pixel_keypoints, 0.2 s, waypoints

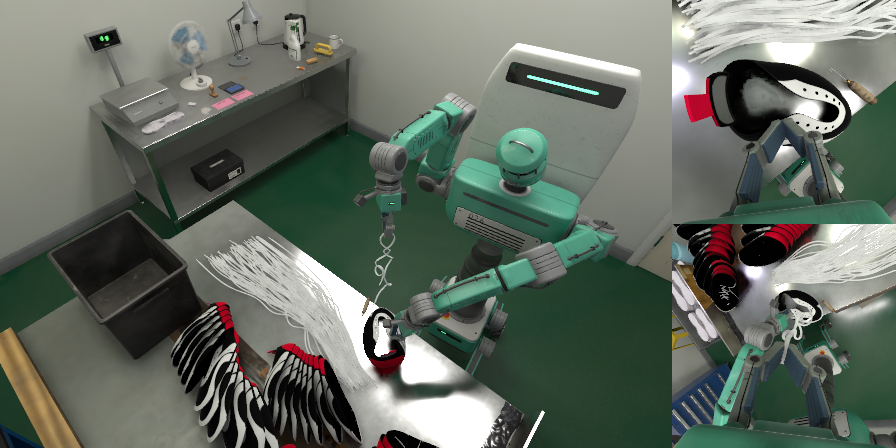R 143 25 1084, 5 87 49, -11 -48 87, 0. L 194 372 1316, -31 57 76, -40 -80 44, 0. Base. Camera 1284, 0 -70 -72

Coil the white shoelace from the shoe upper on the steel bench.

R551453500551516497549508503 L574638469555650476562669466
